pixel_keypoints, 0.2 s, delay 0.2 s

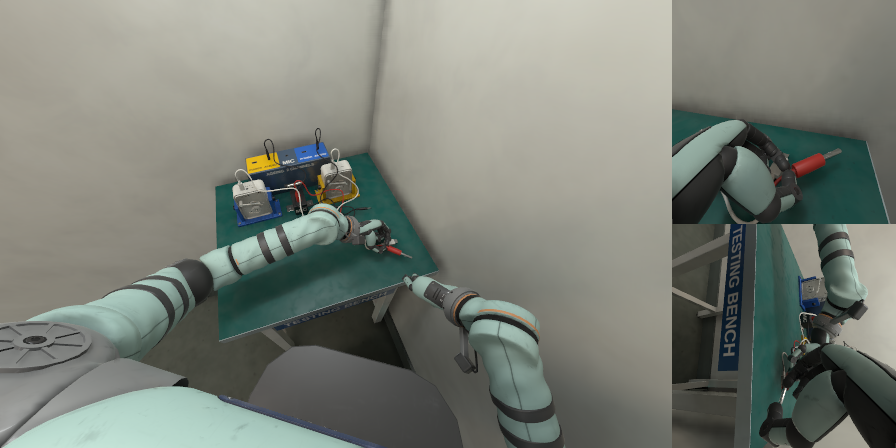R 192 138 532, 26 13 96, -82 -49 29, 12, tips 15 22 91, 15 57 92, 5 36 62. L 133 62 634, 58 73 37, -56 68 -47, 0, tips 15 -31 91, 16 -45 91, 5 -38 53. Base. Head 14 49. Camera 1380, -3 -58 -81

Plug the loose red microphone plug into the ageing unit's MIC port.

R591604499t500500500i500500500m499500500 L526464436551523439554515440t501491495i502508496m500500499 B500500500
